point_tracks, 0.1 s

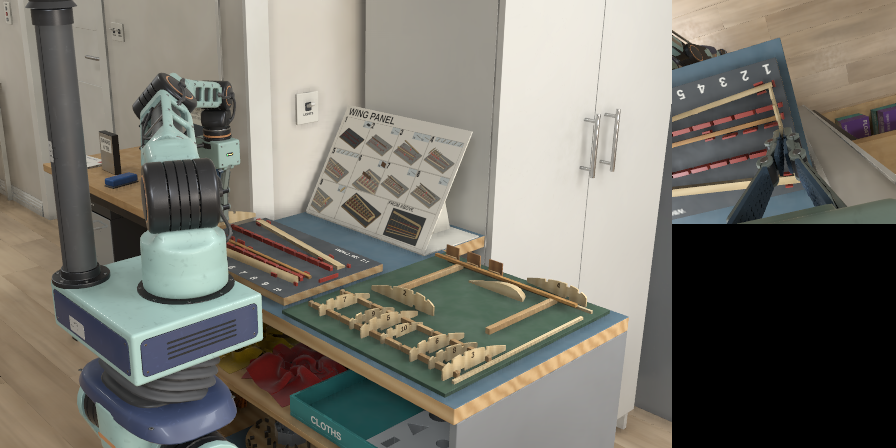R -271 -26 2018, 1 94 33, -66 -24 71, 2. Base. Camera 701, -1 -95 -33
0: (217.8, 162.9, 1.979)
1: (223.1, 213.2, 2.011)
2: (217.9, 211.0, 2.026)
base: (0.000, 0.000, 0.000)

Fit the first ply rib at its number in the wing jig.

0: (218.0, 167.1, 1.982)
1: (223.0, 217.1, 2.015)
2: (218.3, 215.1, 2.029)
